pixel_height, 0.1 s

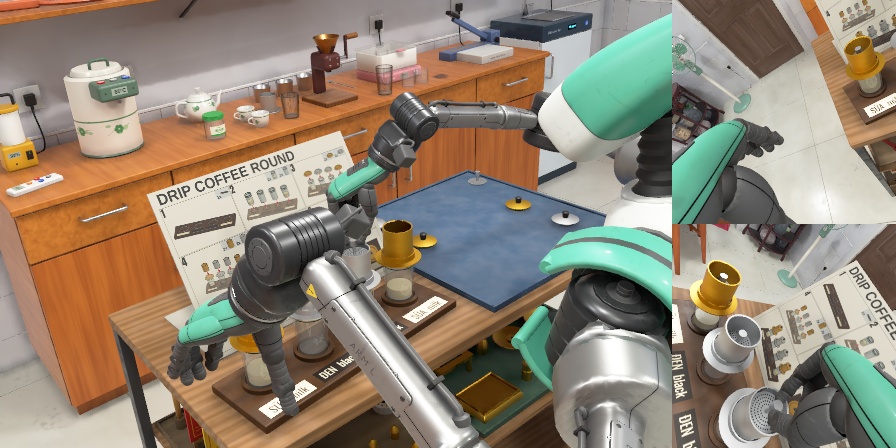R -8 504 993, 0 100 0, -100 0 5, 0, tips 16 36 124, 16 59 126, 7 44 67, -10 41 60, -21 40 54. L -125 442 557, 0 100 0, 80 0 -61, 96, tips 15 12 123, 21 -106 124, 4 -106 125, -13 -107 122, -28 -104 102. Base. Camera 685, -3 43 90, 100 7 0

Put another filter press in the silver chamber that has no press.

R353242170500500500499t500504499i500496498m500500501r500500500l500500500 L245382243 B500500500
